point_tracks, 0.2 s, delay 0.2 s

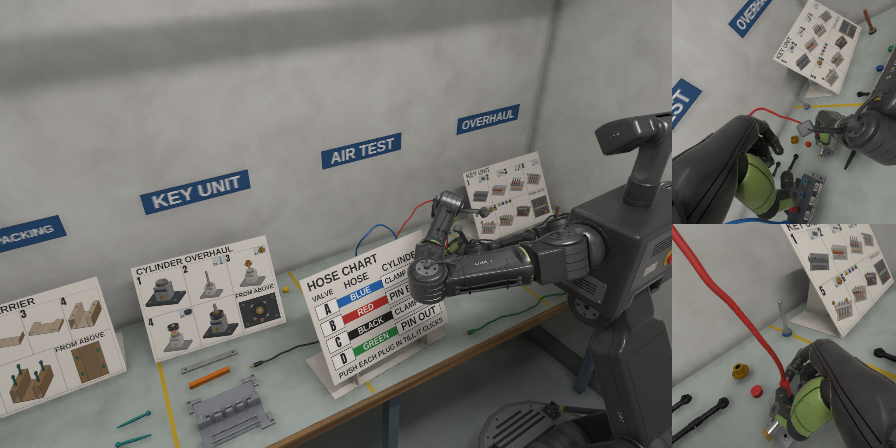R 412 98 1685, -58 33 74, 57 -49 66, 0, tips 20 36 106, 18 58 108, 6 45 62, -10 43 55, -22 42 51. L 357 21 1447, -1 74 68, -23 66 -72, 12, tips 17 -28 106, 17 -67 108, 6 -43 74, -10 -40 66, -21 -39 60. Base. Camera 1055, -5 -85 -52
0: (468.6, 239.1, 1.596)
1: (442.2, 250.1, 1.678)
2: (444.3, 247.3, 1.692)
3: (0.020, 0.036, 0.106)
4: (0.018, 0.058, 0.108)
5: (0.006, 0.045, 0.062)
6: (-0.010, 0.043, 0.055)
7: (-0.022, 0.042, 0.051)
10: (450.9, 201.1, 1.366)
11: (443.8, 232.7, 1.436)
12: (444.4, 226.2, 1.459)
13: (0.017, -0.028, 0.106)
14: (0.017, -0.067, 0.108)
15: (0.006, -0.043, 0.074)
16: (-0.010, -0.040, 0.066)
17: (-0.021, -0.039, 0.060)
base: (0.000, 0.000, 0.000)

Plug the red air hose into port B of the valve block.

0: (468.7, 242.1, 1.594)
1: (442.4, 253.2, 1.676)
2: (444.5, 250.4, 1.690)
3: (0.021, 0.056, 0.094)
4: (0.023, 0.037, 0.092)
10: (451.0, 201.1, 1.366)
11: (443.9, 232.7, 1.435)
12: (444.4, 226.2, 1.458)
14: (0.017, -0.066, 0.108)
15: (0.006, -0.043, 0.075)
